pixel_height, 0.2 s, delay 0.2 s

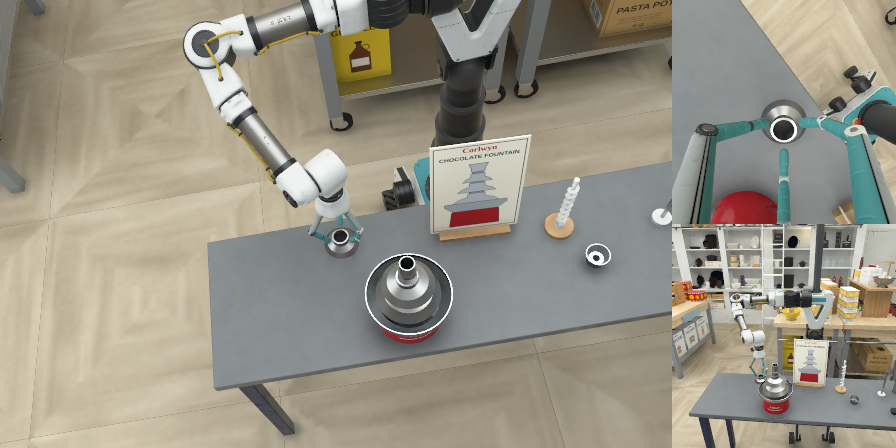R -155 1466 773, 0 100 0, 87 0 49, 54, tips 0 -33 199, 28 17 200, -29 17 199. Base. Camera 1519, -10 87 48, 99 11 0

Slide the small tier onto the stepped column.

R339235038500500500486t500508500i494496499m506496500
